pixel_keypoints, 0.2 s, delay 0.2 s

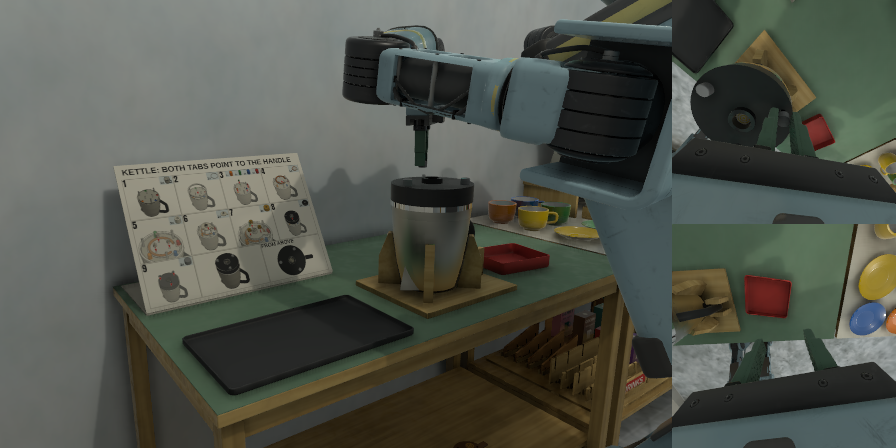R 468 -200 1225, 1 97 23, 71 -17 69, 54. L 180 -136 1115, 1 97 23, 32 -22 92, 17. Base. Camera 395, 0 -97 -23

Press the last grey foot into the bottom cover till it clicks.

R703290500 L586322501586407498584410504
